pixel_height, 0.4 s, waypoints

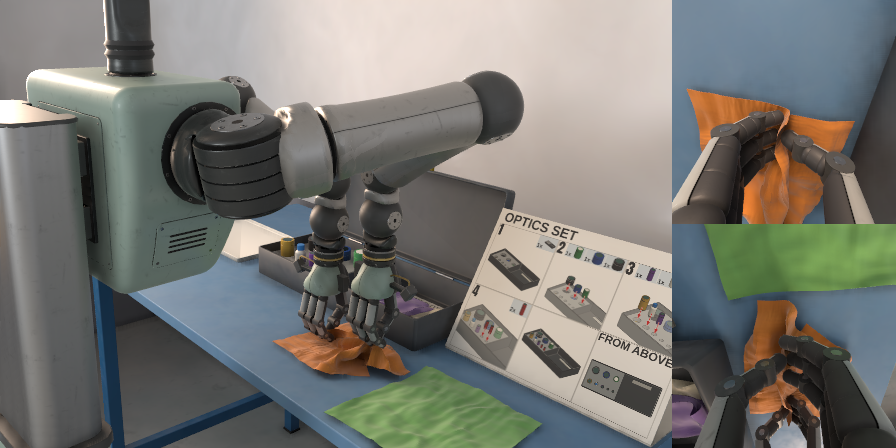R 86 585 1169, 0 100 0, -76 0 -65, 0, tips 0 -6 143, 23 4 144, 0 11 147, -23 4 144. L -5 629 1282, 0 100 0, 76 0 65, 0, tips 0 5 141, 23 -9 144, 0 -12 145, -23 -9 145. Base. Camera 647, 1 30 95, 100 -2 0

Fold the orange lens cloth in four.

R374335062500500500501t500506498i500501500m500493497r500500500 L326327020500500500501t500496499i500502500m500505499r500501500 B500500500
